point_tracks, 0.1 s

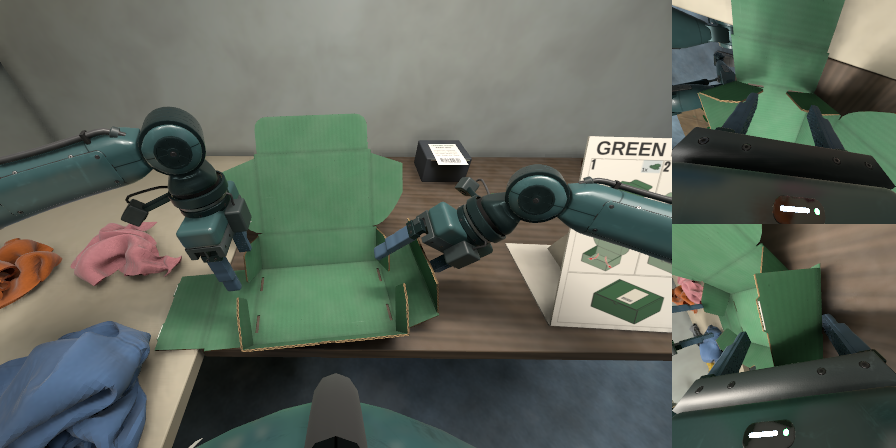R 116 63 477, -62 49 62, 78 35 52, 101. L -156 63 453, 12 74 66, -4 -66 75, 70. Base. Head 0 42. Camera 443, 0 -74 -67
0: (468.8, 226.1, 0.403)
1: (378.5, 249.5, 0.446)
2: (426.0, 269.7, 0.508)
10: (206.0, 202.9, 0.374)
11: (243.1, 242.3, 0.486)
12: (230.5, 285.3, 0.419)
base: (0.000, 0.000, 0.000)
head: (0.000, 0.733)

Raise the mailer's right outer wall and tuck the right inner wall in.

0: (468.1, 225.8, 0.404)
1: (378.2, 249.1, 0.447)
2: (425.6, 269.4, 0.509)
10: (210.3, 206.9, 0.387)
11: (244.8, 247.7, 0.495)
12: (233.1, 286.7, 0.430)
head: (0.002, 0.731)
